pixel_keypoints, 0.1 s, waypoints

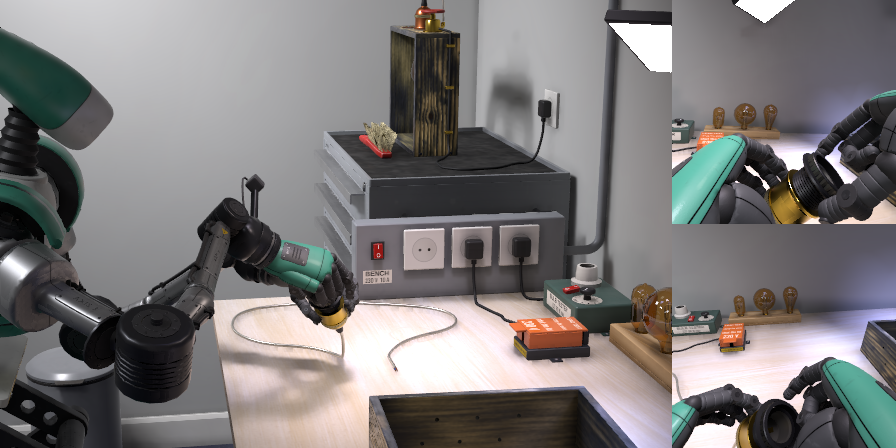R -18 110 1775, 24 63 74, 96 -2 -29, 44, tips 15 6 124, 15 87 125, 7 44 74, -10 40 66, -21 39 60. L -7 138 1815, 39 72 -57, -90 43 -8, 40, tips 15 -19 124, 21 -73 125, 4 -75 125, -12 -68 122, -28 -70 109. Camera 1455, 0 -97 -24

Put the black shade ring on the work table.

R470533500477602498500602502t500513500i500486500m500500500r500500499l500500500 L467543500482633501507615500t502479495i500512498m500505499r500500500l500500500
